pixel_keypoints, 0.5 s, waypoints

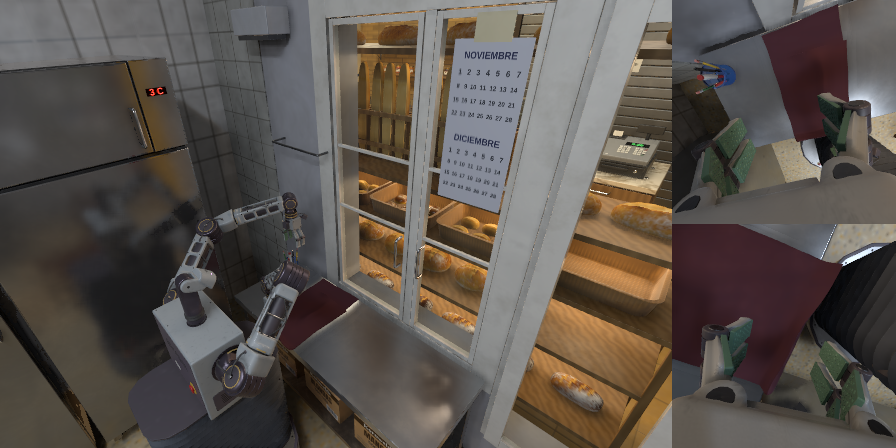R -292 467 1699, 4 87 50, -66 40 -64, 86. L -219 89 1800, 4 87 49, 70 33 -64, 90. Camera 1944, -4 -87 -50

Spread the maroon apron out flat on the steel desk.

R437615504 L455497503
